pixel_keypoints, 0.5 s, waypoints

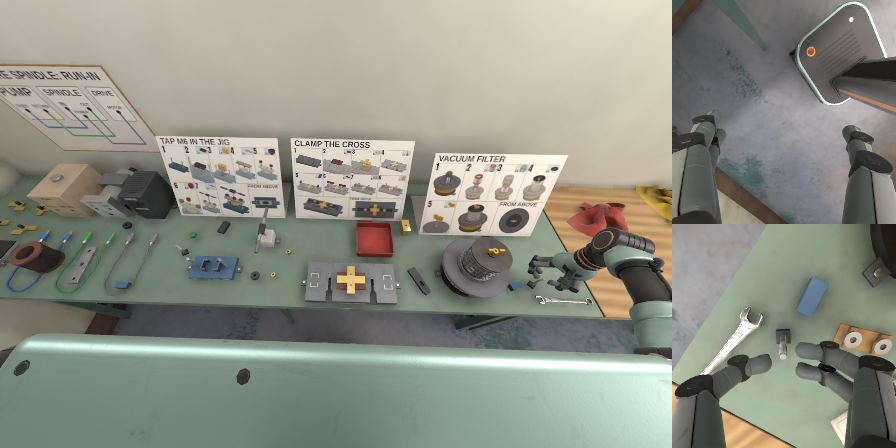R 662 176 718, 0 53 85, -68 -62 39, 22, tips 0 -21 129, 12 19 131, -12 19 130. L -328 420 654, 0 54 84, 75 56 -36, 126, tips 0 75 145, 12 -74 147, -12 -74 147. Base. Camera 1609, 0 -54 -84

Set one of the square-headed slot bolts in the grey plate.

R732563523705588523695577517t500500500i500500500m500500500 L367713500 B500500500
